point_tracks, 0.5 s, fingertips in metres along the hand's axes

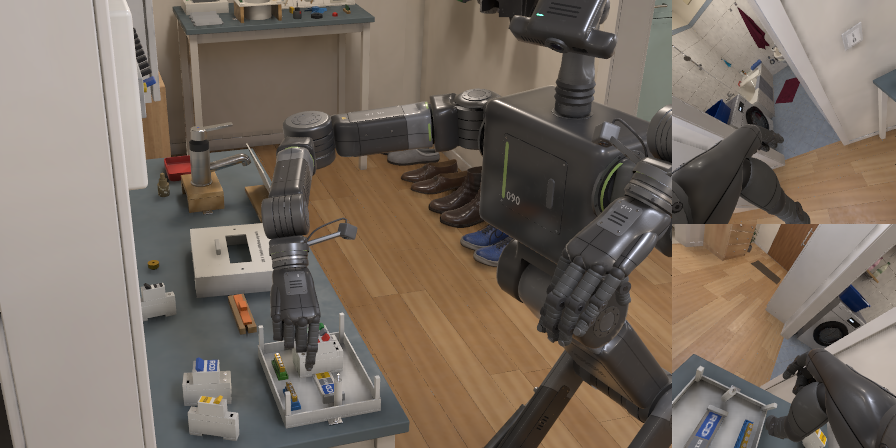R -50 207 1467, -1 89 45, 19 44 -88, 38, tips 15 10 124, 15 83 125, 6 43 74, -10 41 66, -21 39 60. L 286 99 1017, 0 89 46, 85 -23 46, 96, tips 15 12 123, 21 -106 124, 4 -106 125, -13 -107 122, -28 -104 102. Base. Camera 991, 1 -89 -45
0: (304.0, 286.0, 1.414)
1: (301.6, 339.1, 1.493)
2: (307.2, 359.1, 1.442)
3 thumb: (0.015, 0.010, 0.124)
4 index: (0.015, 0.083, 0.125)
5 middle: (0.006, 0.043, 0.074)
6 ring: (-0.010, 0.041, 0.066)
7 little: (-0.021, 0.039, 0.060)
10: (600.6, 215.3, 0.963)
11: (621.8, 295.7, 1.044)
12: (548.0, 324.1, 0.990)
13 thumb: (0.015, 0.012, 0.123)
14 index: (0.021, -0.106, 0.124)
15 middle: (0.004, -0.106, 0.125)
16 ring: (-0.013, -0.107, 0.122)
17 little: (-0.028, -0.104, 0.102)
base: (0.000, 0.000, 0.000)

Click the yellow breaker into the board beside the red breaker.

0: (263.9, 292.9, 1.401)
1: (276.7, 347.8, 1.477)
2: (254.4, 364.6, 1.434)
5 middle: (0.006, 0.044, 0.074)
6 ring: (-0.010, 0.040, 0.066)
7 little: (-0.022, 0.039, 0.059)
10: (600.6, 215.4, 0.963)
11: (621.8, 295.8, 1.044)
12: (547.9, 324.1, 0.990)
